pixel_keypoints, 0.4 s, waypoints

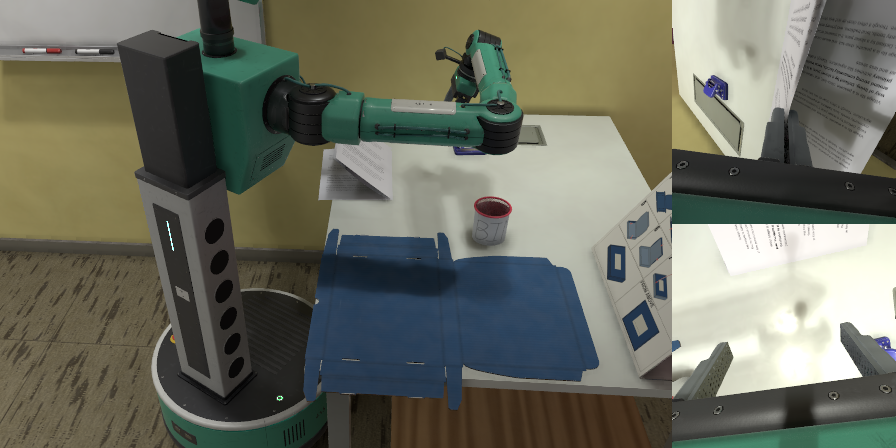R 307 -304 1780, -35 73 59, 9 -60 80, 110. L 13 -264 1879, 73 56 39, -68 58 45, 2. Base. Camera 1030, -2 -81 -59

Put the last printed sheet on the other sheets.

R629279500 L453371534490394520492389521 B500500500
